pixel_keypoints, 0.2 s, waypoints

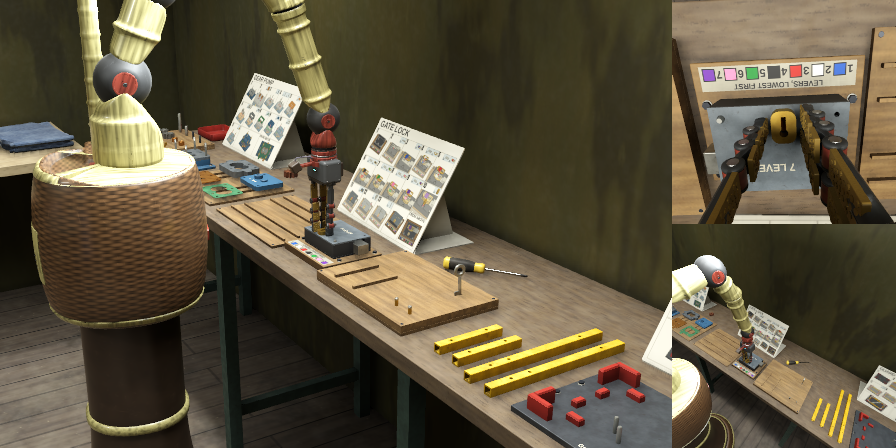R -29 4 2199, 1 94 33, -50 -28 82, 34. Base. Camera 801, -1 -94 -33

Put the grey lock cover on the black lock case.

R487425497492497499484489495 B500500500
